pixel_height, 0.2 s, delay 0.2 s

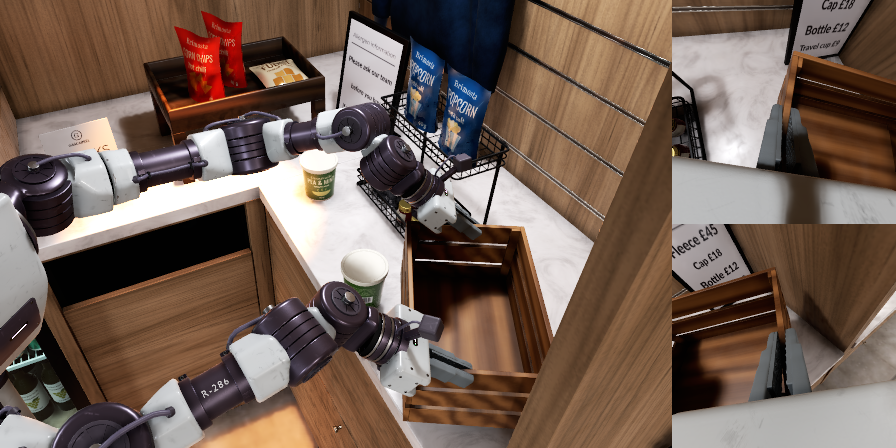R 190 677 439, 86 50 -6, -7 0 -100, 8. L 259 683 742, 76 64 -6, -8 0 -100, 8. Camera 868, 0 66 75, 100 0 0

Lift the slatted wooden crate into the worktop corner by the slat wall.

R497403182500477499492 L465247178499479499493
